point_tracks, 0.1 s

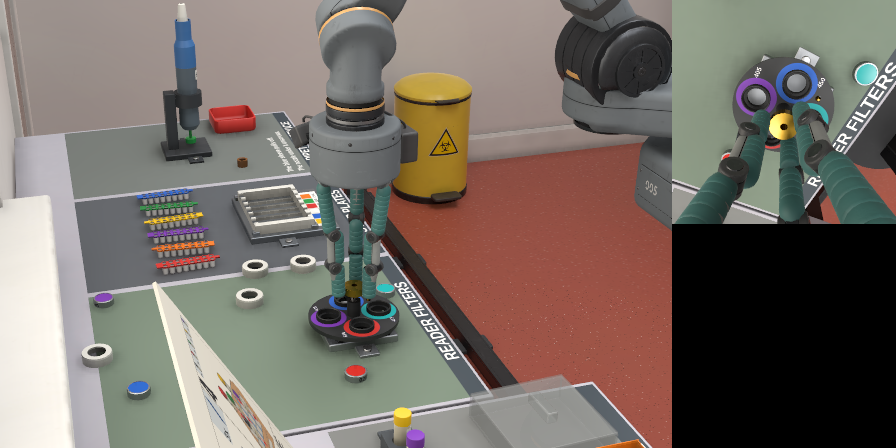R 22 67 1193, 0 90 43, 9 -43 90, 25. Camera 643, 0 -90 -43
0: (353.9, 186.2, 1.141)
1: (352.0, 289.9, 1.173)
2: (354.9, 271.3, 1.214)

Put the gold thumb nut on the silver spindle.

0: (353.9, 188.7, 1.143)
1: (352.1, 291.2, 1.177)
2: (354.8, 274.5, 1.213)
